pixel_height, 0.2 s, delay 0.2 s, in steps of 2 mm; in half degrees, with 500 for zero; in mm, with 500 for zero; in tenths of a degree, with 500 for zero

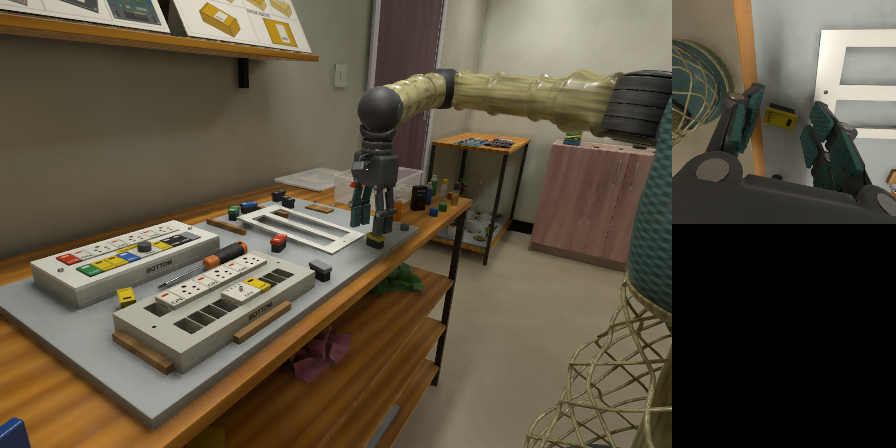R 89 280 803, 0 100 0, -65 0 76, 53. Base. Camera 1138, 2 34 94, 100 -5 0

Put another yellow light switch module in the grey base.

R370226423 B500500500
